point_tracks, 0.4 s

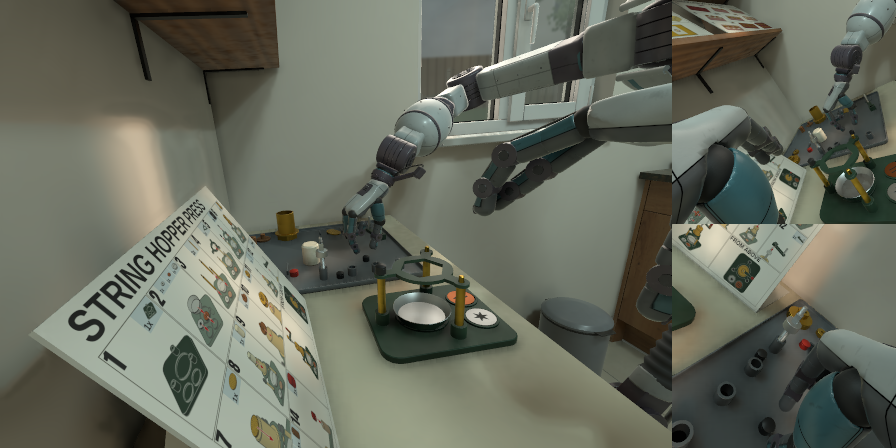R 75 55 796, 7 95 30, -92 18 -35, 15, tips 21 33 153, 23 83 155, 8 55 93. L 205 15 268, -21 76 61, 57 60 -56, 119, tips 21 14 152, 30 -130 154, 6 -130 154. Base. Camera 344, -7 -95 -30
0: (361.6, 199.4, 0.761)
1: (369.4, 242.4, 0.803)
2: (357.6, 245.1, 0.790)
3: (0.021, 0.033, 0.153)
4: (0.023, 0.083, 0.155)
5: (0.008, 0.055, 0.093)
10: (691.6, 104.3, 0.194)
11: (657.8, 298.1, 0.229)
12: (497.8, 196.9, 0.307)
13: (0.021, 0.014, 0.152)
14: (0.030, -0.130, 0.154)
15: (0.006, -0.130, 0.154)
base: (0.000, 0.000, 0.000)

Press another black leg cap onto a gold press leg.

0: (362.0, 201.1, 0.758)
1: (369.8, 244.1, 0.800)
2: (358.1, 246.8, 0.788)
3: (0.020, 0.034, 0.153)
4: (0.023, 0.082, 0.155)
5: (0.009, 0.054, 0.093)
10: (690.8, 104.5, 0.195)
11: (657.2, 298.1, 0.229)
12: (497.4, 197.0, 0.307)
13: (0.021, 0.013, 0.152)
